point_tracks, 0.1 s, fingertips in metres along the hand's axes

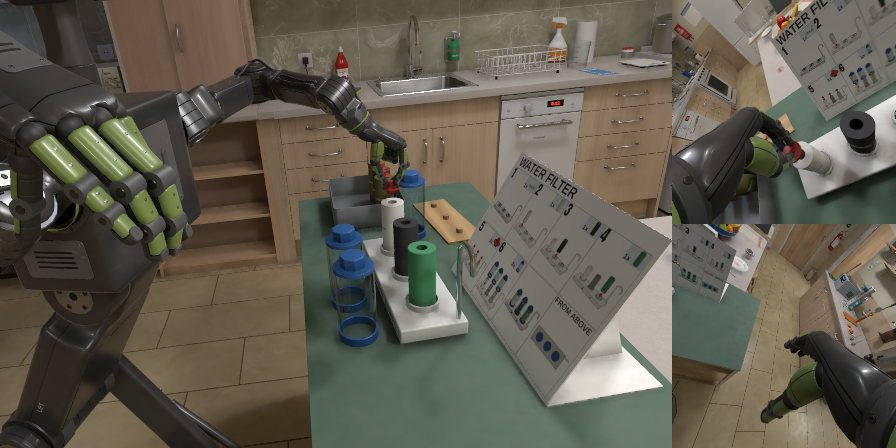R -167 3 343, 8 90 42, 98 0 -21, 96, tips 15 -12 123, 21 106 124, 4 106 125, -13 107 122, -28 104 102. L 122 -100 1093, 10 91 41, -98 16 -11, 8, tips 15 -34 124, 24 -56 125, 6 -57 126, -10 -43 56, -22 -42 51. Base. Camera 595, -9 -90 -42
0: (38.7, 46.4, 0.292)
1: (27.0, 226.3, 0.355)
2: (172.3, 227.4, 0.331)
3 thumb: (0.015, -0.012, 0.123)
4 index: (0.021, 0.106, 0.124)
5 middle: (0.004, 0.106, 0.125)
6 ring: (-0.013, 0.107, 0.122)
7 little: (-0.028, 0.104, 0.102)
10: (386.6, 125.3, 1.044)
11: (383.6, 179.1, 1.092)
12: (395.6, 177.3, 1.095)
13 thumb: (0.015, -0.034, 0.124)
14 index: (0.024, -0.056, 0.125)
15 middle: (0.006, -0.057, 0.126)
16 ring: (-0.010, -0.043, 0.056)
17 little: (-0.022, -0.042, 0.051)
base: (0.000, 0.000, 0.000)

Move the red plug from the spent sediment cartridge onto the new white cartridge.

0: (38.9, 46.3, 0.292)
1: (27.1, 226.2, 0.355)
2: (172.4, 227.3, 0.331)
10: (387.3, 127.7, 1.047)
11: (385.8, 181.0, 1.095)
12: (394.5, 179.7, 1.097)
13 thumb: (0.015, -0.043, 0.121)
14 index: (0.023, -0.052, 0.124)
15 middle: (0.006, -0.051, 0.123)
17 little: (-0.021, -0.041, 0.051)
